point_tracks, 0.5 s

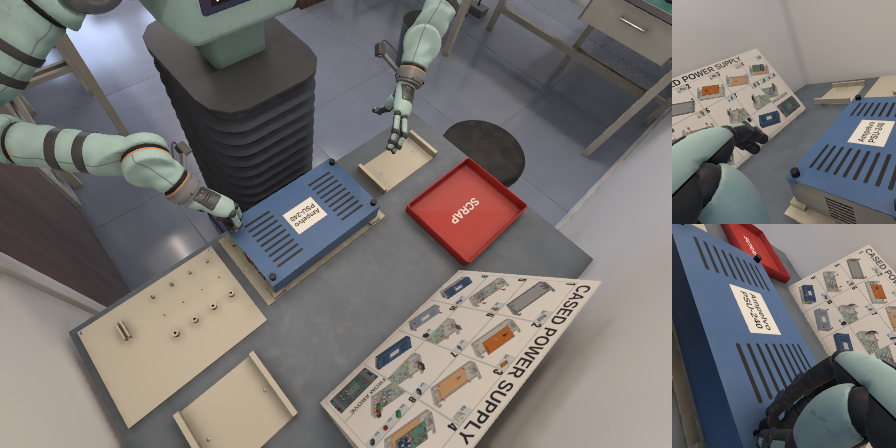R -220 -2 719, -1 49 87, 95 28 -15, 6, tips 13 29 104, 18 50 106, 3 45 105. L 98 -208 781, -52 60 61, -17 -77 61, 81, tips 13 31 88, 18 -110 90, 3 -111 91. Base. Camera 731, 8 -47 -88
0: (211.9, 188.8, 0.614)
1: (223.5, 220.5, 0.721)
2: (234.7, 224.0, 0.717)
3: (0.013, 0.029, 0.104)
4: (0.018, 0.050, 0.106)
5: (0.003, 0.045, 0.105)
10: (413.3, 86.5, 0.708)
11: (373.1, 118.0, 0.812)
12: (384.3, 145.2, 0.751)
13: (0.013, 0.031, 0.088)
14: (0.018, -0.110, 0.090)
15: (0.003, -0.111, 0.091)
base: (0.000, 0.000, 0.000)

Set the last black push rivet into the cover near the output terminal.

0: (210.4, 190.2, 0.621)
1: (224.6, 222.0, 0.727)
2: (233.2, 224.6, 0.723)
3: (0.014, 0.037, 0.102)
4: (0.017, 0.043, 0.103)
5: (0.003, 0.043, 0.105)
10: (413.3, 86.3, 0.708)
11: (373.1, 117.9, 0.812)
12: (384.3, 145.1, 0.751)
14: (0.018, -0.110, 0.089)
15: (0.004, -0.110, 0.091)
